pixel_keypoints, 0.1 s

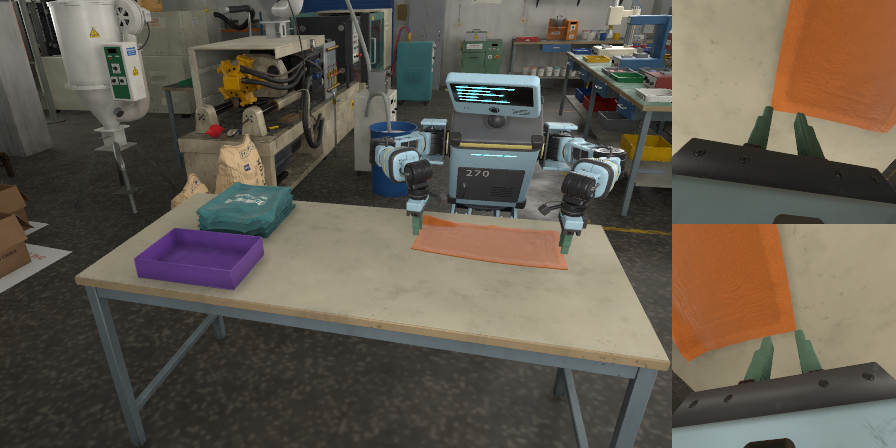R 277 15 1618, 7 87 48, -40 47 -79, 31. L 705 70 1475, 4 86 50, 25 -49 83, 30. Base. Camera 788, -3 -90 -43

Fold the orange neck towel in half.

R579464494582505495577516495 L733488493724532494726545494
